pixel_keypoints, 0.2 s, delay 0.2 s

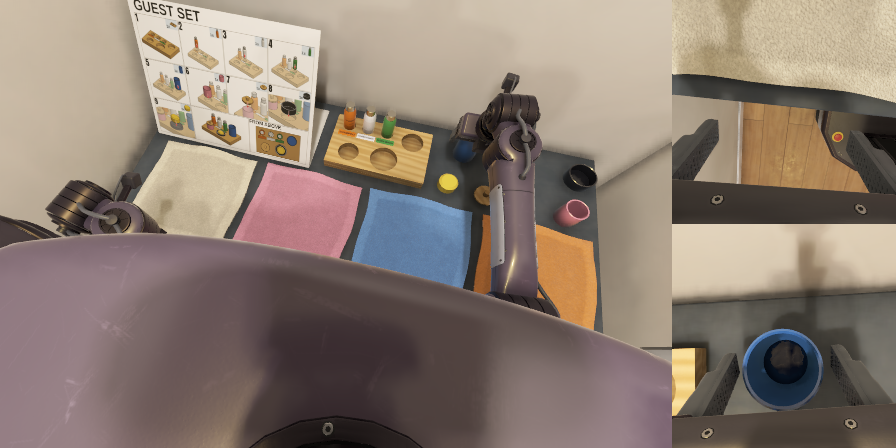R 330 -203 749, 11 -5 99, 97 22 -9, 78. L -388 52 664, 0 37 93, 97 23 -9, 110. Base. Head 14 68. Camera 1477, 0 -38 -93

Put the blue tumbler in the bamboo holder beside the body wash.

R653356500615369499652380500 L285504500 B500500500
